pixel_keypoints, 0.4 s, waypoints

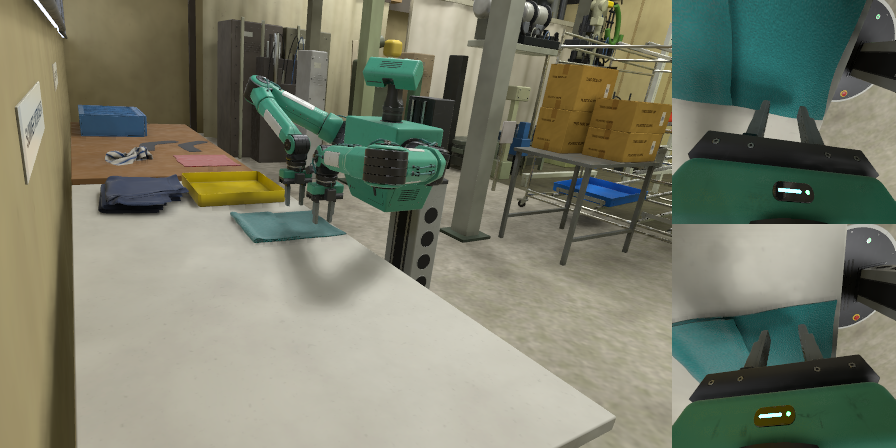R -151 -79 1631, -8 95 29, 87 -8 48, 42. L -44 -16 1468, -10 93 35, 87 -8 48, 41. Base. Camera 513, 9 -94 -32

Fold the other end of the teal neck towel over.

R464425510455474510470472510 L494447512500497513481500510 B500500500
